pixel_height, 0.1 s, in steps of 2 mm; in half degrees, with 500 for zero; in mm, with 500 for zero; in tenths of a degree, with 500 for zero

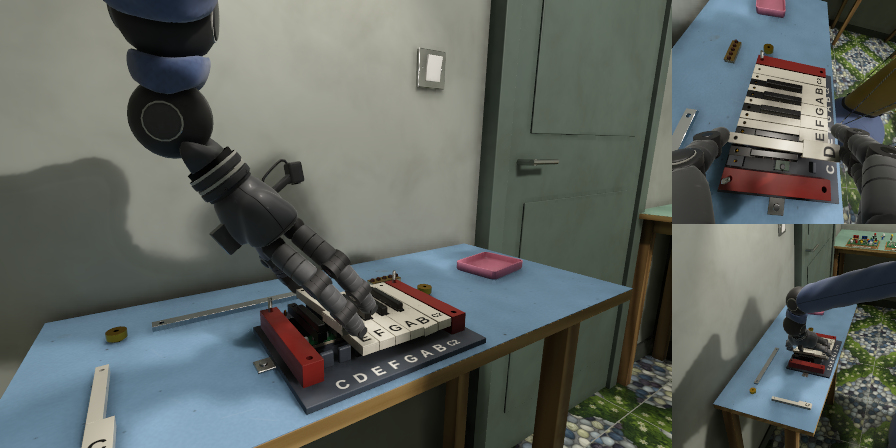R -21 176 418, 54 81 24, 54 -11 -83, 138, tips 0 -83 177, 15 71 180, -15 84 177. Base. Camera 1047, 0 20 98, 100 1 0

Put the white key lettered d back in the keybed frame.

R320297433500500500485t500508502i500500500m500487503 B500500500
